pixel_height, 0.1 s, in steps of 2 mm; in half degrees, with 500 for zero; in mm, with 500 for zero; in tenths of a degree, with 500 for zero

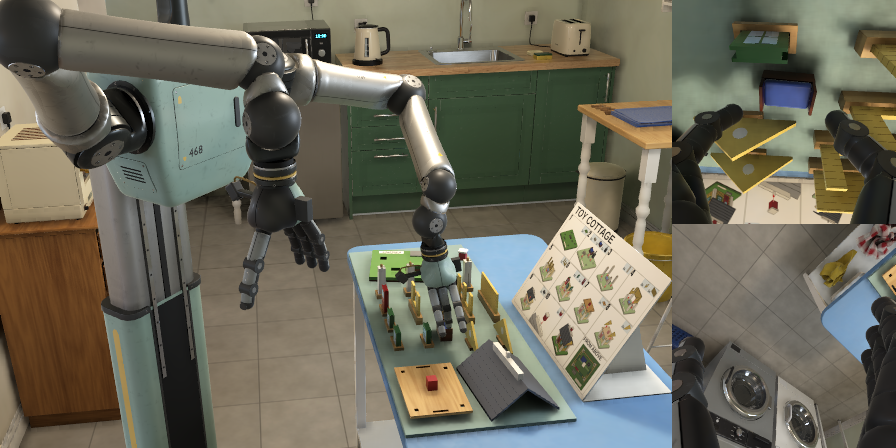R -92 480 947, 0 100 0, 57 0 82, 126, tips 0 -75 145, 23 74 147, 0 74 147, -23 74 147. L 227 852 1475, 17 99 -2, -6 3 100, 66, tips 0 43 145, 23 -102 129, 0 -41 147, -23 -102 129. Base. Camera 1722, -1 39 92, 100 3 0

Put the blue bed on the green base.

R280276621500500500500 L444313434500500500501t500500500i500500500m500499500r500500500 B500500500
